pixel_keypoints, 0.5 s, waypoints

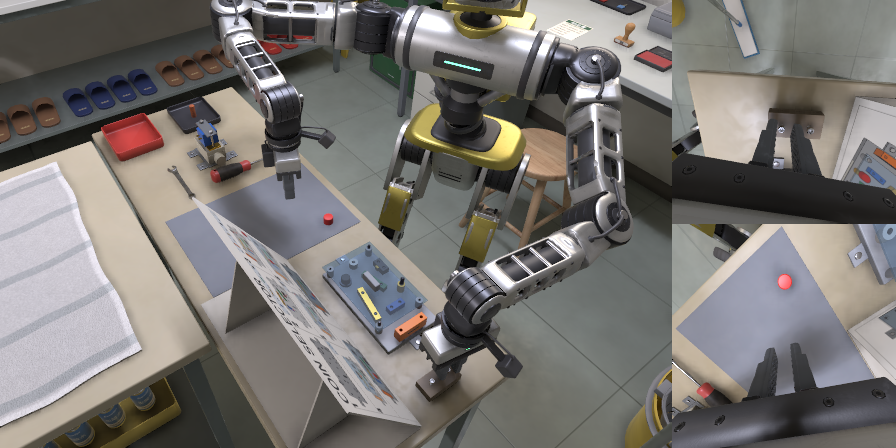R -99 -74 1046, 0 69 73, 18 71 -68, 18. L 188 241 831, -1 69 73, -90 31 -30, 19. Base. Camera 803, 0 -69 -73

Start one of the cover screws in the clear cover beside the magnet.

R448378500451436502453457498 L623656499606717503615709496 B500500500
